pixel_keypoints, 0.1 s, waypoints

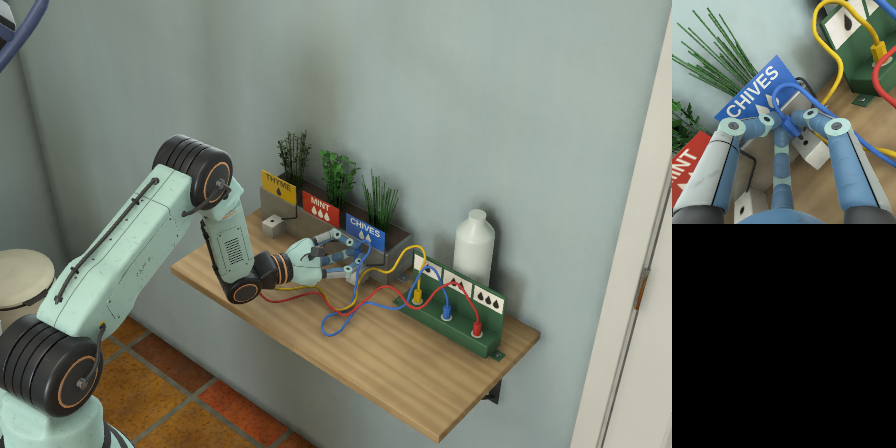R 39 54 1901, 90 -20 39, 9 95 29, 10, tips 0 -11 146, 14 10 147, -10 2 144. Base. Camera 1290, 0 -79 -62

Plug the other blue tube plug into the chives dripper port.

R464564504517536505519550503t500509495i485489492m511498495 B501500500
